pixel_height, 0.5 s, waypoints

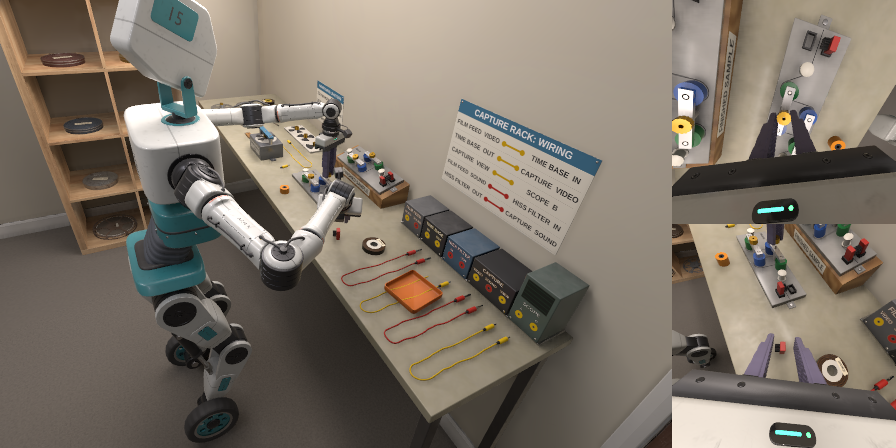R 58 727 1075, 4 75 66, 100 0 -6, 37. L 18 735 1402, 0 100 1, -60 0 -80, 24. Base. Camera 818, 4 57 82, 100 -7 0

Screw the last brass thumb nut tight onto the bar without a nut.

R338217092500500500500 L327173078499500500476 B500500500
